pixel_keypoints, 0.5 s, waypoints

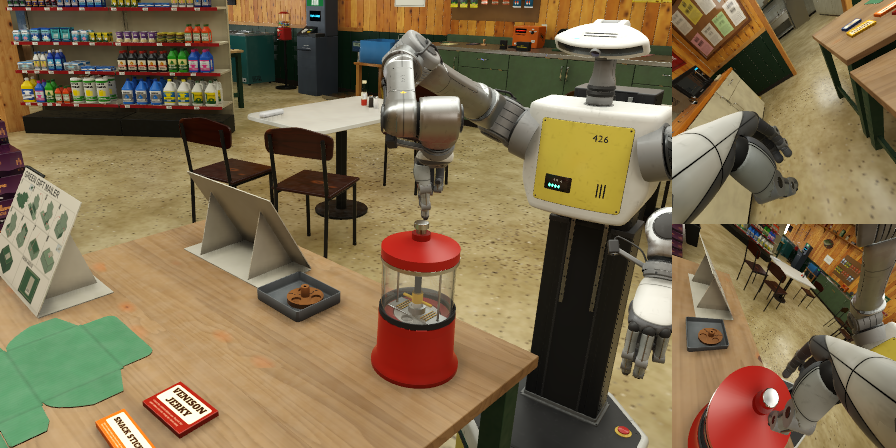R 181 -37 1195, 0 93 37, 11 -37 92, 34, tips 13 16 134, 16 85 135, 7 47 80, -11 44 71. L 514 237 991, 0 93 37, 50 -32 81, 30, tips 15 -27 134, 25 -73 135, 7 -74 135, -11 -44 71. Base. Camera 794, 0 -93 -37

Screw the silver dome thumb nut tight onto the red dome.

R556369583560452586547444574t500500500i500500500m500500499r500500499 L808611501796690503793716499t500501499i501501500m500500500r500500500 B500500500
